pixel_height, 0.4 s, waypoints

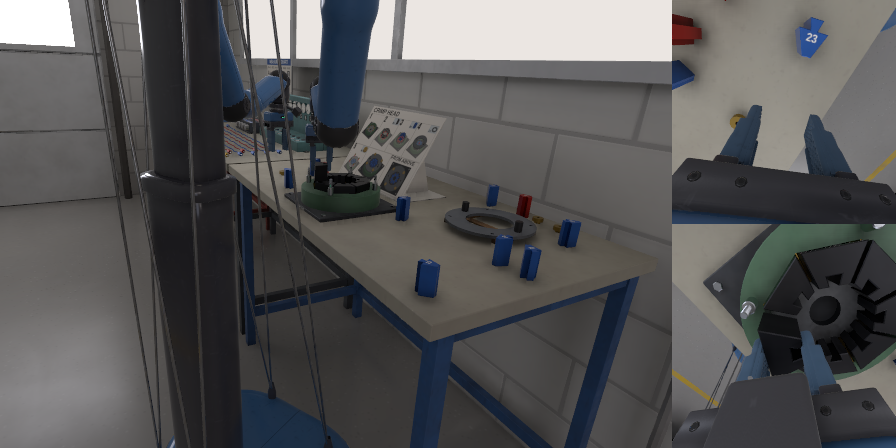R -34 283 1286, 0 100 0, 100 0 9, 37. L -193 275 1536, 0 100 0, -75 -1 -67, 48. Base. Camera 402, 1 34 94, 100 -4 0

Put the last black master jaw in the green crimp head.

R320172099500500500489 L278146127 B500500500
